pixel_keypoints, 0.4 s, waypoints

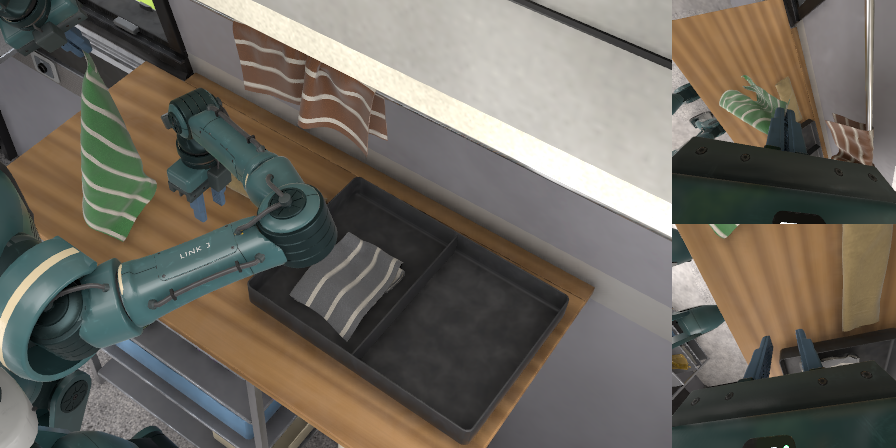R -207 -30 1501, 0 63 78, 61 -62 50, 33. L -386 -269 1389, 30 23 92, 87 -47 -17, 3. Base. Camera 1290, 0 -63 -78

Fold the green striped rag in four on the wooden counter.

R365397499 L197178498251228498240233498 B500500500
